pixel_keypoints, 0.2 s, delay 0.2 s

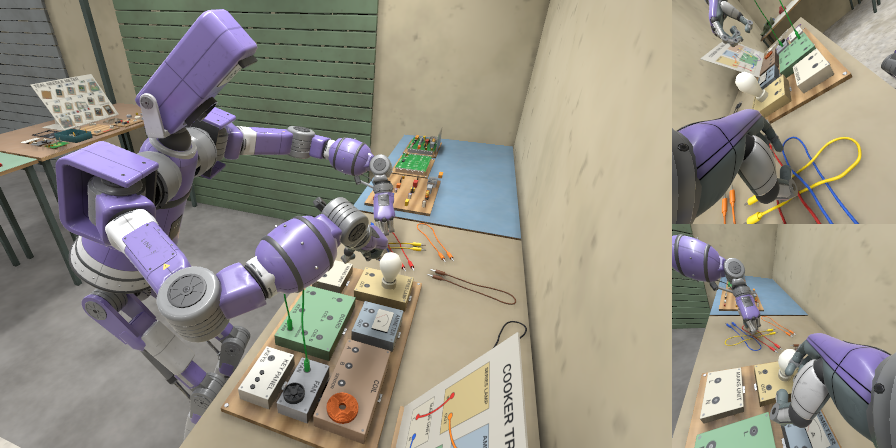R 53 80 905, -21 64 74, 83 -28 48, 14, tips 18 27 106, 17 67 107, 6 44 75, -10 40 66. L 150 38 1234, 13 86 49, 6 -50 86, 14, tips 17 -27 106, 17 -67 108, 7 -44 74, -10 -40 66. Base. Camera 694, 1 -86 -50

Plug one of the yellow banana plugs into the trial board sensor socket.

R535500500515553498528544502t500500500i500500500m500500500r500500500 L542475507545518511545528504t500500500i500499500m500500500r500500500
